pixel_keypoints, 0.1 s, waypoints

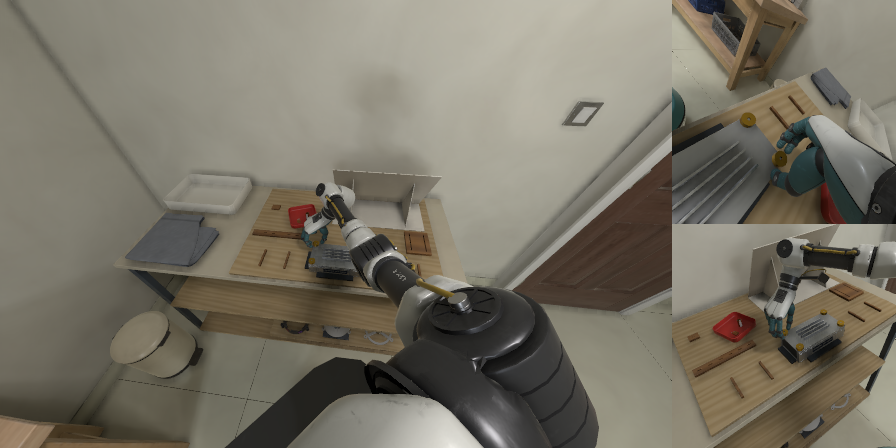R -78 72 882, 0 70 71, -98 15 -15, 31, tips 15 24 124, 24 70 126, 6 70 125, -10 40 66, -21 39 60. Base. Head -39 45. Camera 760, 0 -70 -71

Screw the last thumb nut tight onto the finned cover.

R477493501485524500475527502t500504501i500497500m500497500r500500499l500500500 B500500500 E502500
